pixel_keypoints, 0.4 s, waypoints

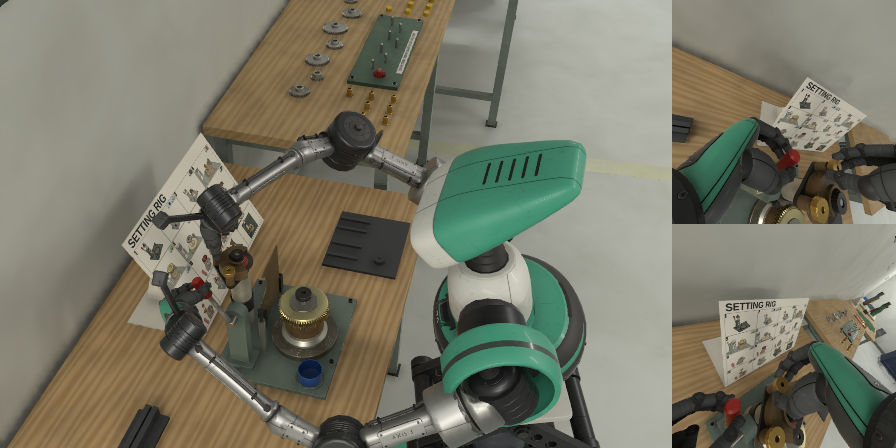R -242 49 1448, -1 74 67, -24 -66 71, 20, tips 14 30 124, 24 64 125, 6 65 125, -10 43 56, -22 42 51. L -269 128 1432, 41 -36 84, 83 -22 -51, 16, tips 15 -31 124, 24 -62 125, 6 -62 125, -10 -43 56, -22 -42 51. Base. Camera 1321, 1 -74 -67

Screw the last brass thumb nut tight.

R372466500388541504371528496t501498499i500502499m500501499r500500500l501499501 L327637500367593503359596498t503478492i497510496m499508496r500501500l500500500 B500500500
